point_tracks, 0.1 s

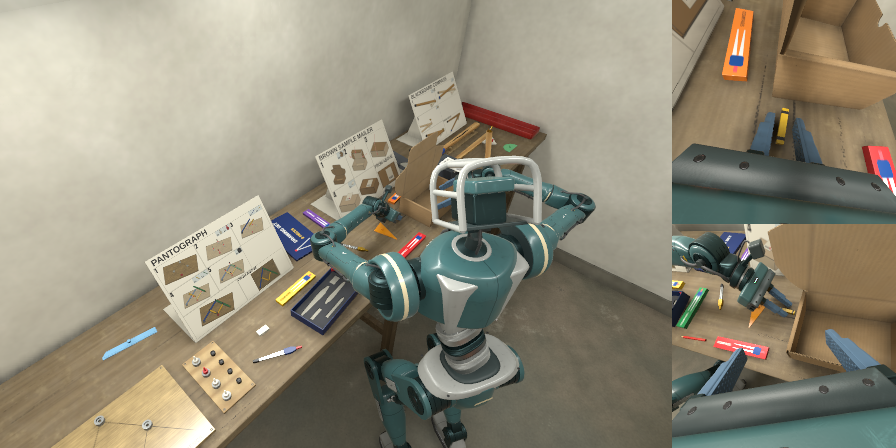R 404 -106 1545, -68 38 63, 29 -65 70, 110. L 252 -35 1683, 55 17 81, 67 49 -56, 26. Base. Camera 1112, 0 -75 -67
0: (467.7, 181.7, 1.469)
1: (438.1, 205.9, 1.499)
2: (441.9, 185.7, 1.591)
10: (381.9, 208.8, 1.585)
11: (399.3, 217.3, 1.670)
12: (391.0, 212.0, 1.696)
base: (0.000, 0.000, 0.000)

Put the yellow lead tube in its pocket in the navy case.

0: (467.8, 181.7, 1.469)
1: (438.2, 205.9, 1.499)
2: (441.9, 185.7, 1.591)
10: (382.0, 208.6, 1.584)
11: (397.8, 216.1, 1.674)
12: (392.4, 212.7, 1.690)
